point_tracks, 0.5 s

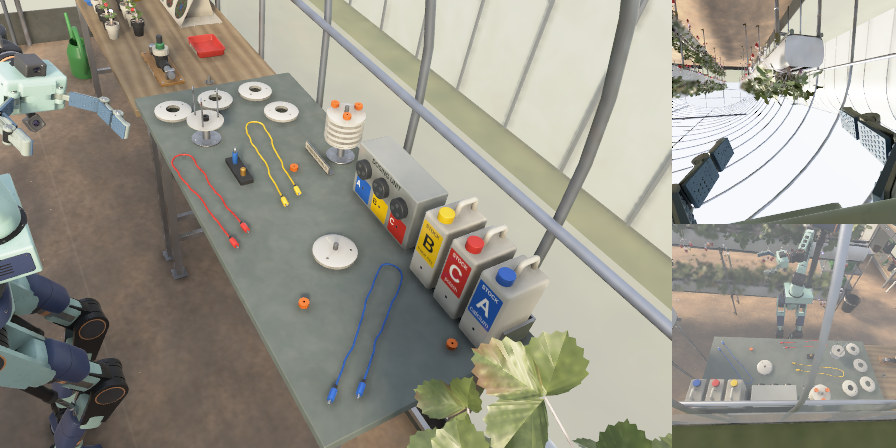R -373 -123 800, 72 60 -35, 60 -28 75, 138. Base. Camera 1015, 11 -72 -68
0: (37.1, 96.6, 0.842)
1: (25.2, 148.5, 0.740)
2: (128.0, 131.1, 0.859)
base: (0.000, 0.000, 0.000)

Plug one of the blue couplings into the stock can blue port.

0: (37.4, 96.7, 0.842)
1: (25.5, 148.6, 0.740)
2: (128.2, 131.2, 0.859)
base: (0.057, -0.078, -0.015)
